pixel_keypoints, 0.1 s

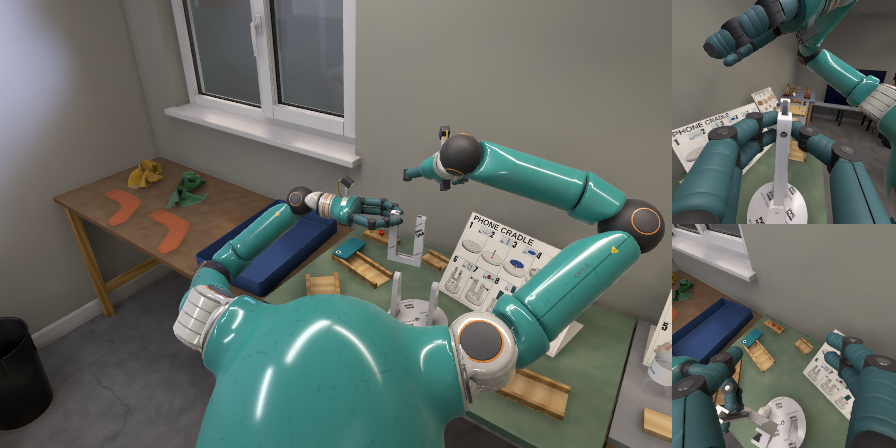R 217 -107 1029, 0 6 100, 100 -3 1, 92, tips 0 -55 146, 12 54 147, -12 54 147. L 132 -13 1027, 93 19 -33, -38 47 -80, 7, tips 0 13 145, 12 -12 146, -12 -12 147. Base. Camera 855, -2 -85 -52

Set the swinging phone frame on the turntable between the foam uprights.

R606414500568429500619427500i500500500m500500500 L508476500555493503558487497t500475486i500521490m500522489 B497493469
